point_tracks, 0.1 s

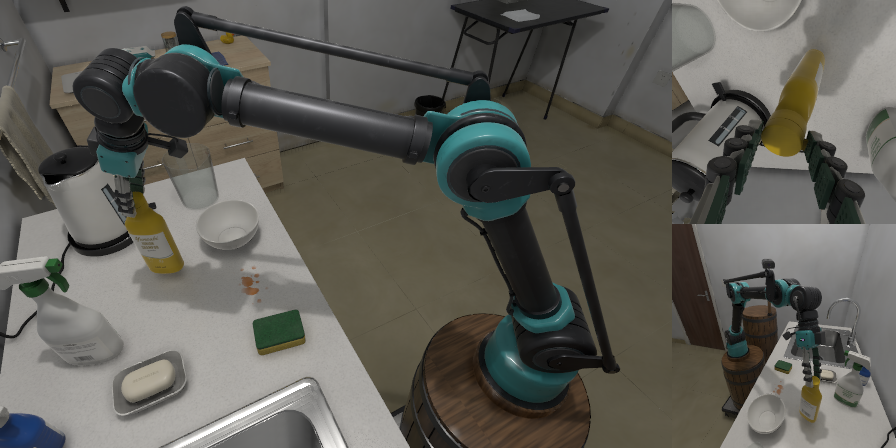R -380 -51 711, -33 53 79, -1 83 -56, 43. Camera 697, -1 -72 -70
0: (124.7, 152.7, 0.616)
1: (136.9, 182.7, 0.728)
2: (126.4, 209.5, 0.693)

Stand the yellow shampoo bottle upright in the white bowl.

0: (123.3, 130.3, 0.596)
1: (137.3, 165.9, 0.706)
2: (127.2, 187.4, 0.678)
